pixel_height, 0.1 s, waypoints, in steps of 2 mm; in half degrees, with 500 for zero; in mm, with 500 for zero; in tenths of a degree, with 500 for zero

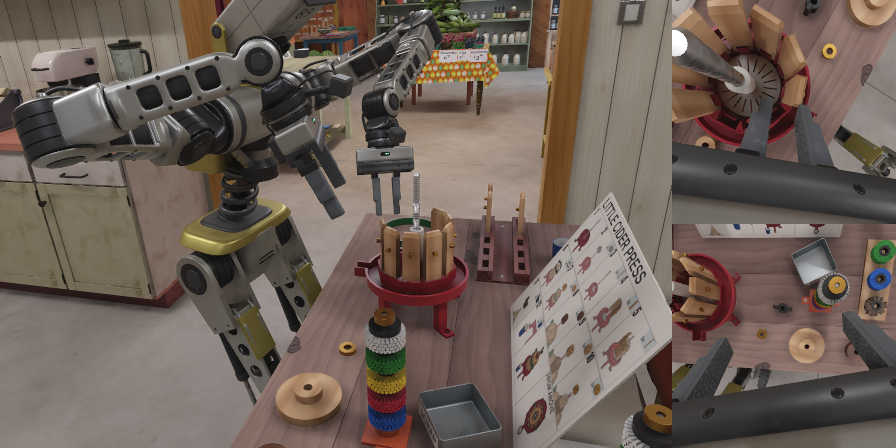R -17 268 707, 43 91 -1, -3 0 -100, 110. L 79 406 965, 1 91 -42, -100 0 -3, 24. Base. Camera 1394, -2 41 91, 100 6 0

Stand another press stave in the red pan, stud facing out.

R335192563500500500500 L418197489500510500500 B500500500
